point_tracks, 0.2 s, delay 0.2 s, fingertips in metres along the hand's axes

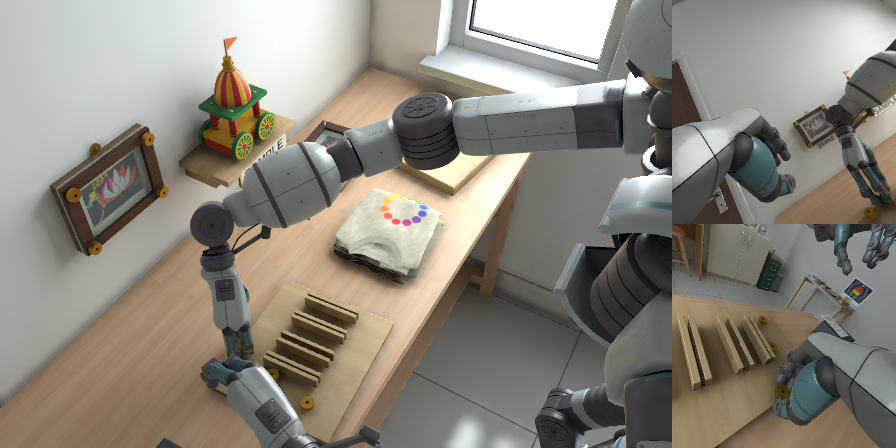R -191 234 1299, 2 71 70, 15 69 -70, 22, tips 21 37 153, 34 79 155, 9 79 154. L -161 249 978, -55 9 83, 47 85 22, 24, tips 21 -35 153, 30 -80 155, 6 -80 155. Base. Camera 1112, -1 -71 -71
0: (232.1, 302.0, 1.215)
1: (239.5, 330.8, 1.314)
2: (240.3, 347.8, 1.284)
3 thumb: (0.021, 0.037, 0.153)
4 index: (0.034, 0.079, 0.155)
5 middle: (0.009, 0.079, 0.154)
10: (265.2, 398.7, 0.878)
11: (236.3, 399.2, 0.983)
12: (221.3, 375.9, 0.973)
13 thumb: (0.021, -0.035, 0.153)
14 index: (0.030, -0.080, 0.155)
15 middle: (0.006, -0.080, 0.155)
base: (0.000, 0.000, 0.000)

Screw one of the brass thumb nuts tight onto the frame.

0: (232.1, 302.1, 1.215)
1: (239.6, 334.8, 1.307)
2: (240.0, 343.5, 1.292)
3 thumb: (0.022, 0.048, 0.150)
4 index: (0.033, 0.074, 0.153)
5 middle: (0.009, 0.074, 0.152)
10: (265.1, 398.7, 0.878)
11: (236.2, 399.2, 0.983)
12: (221.3, 375.9, 0.973)
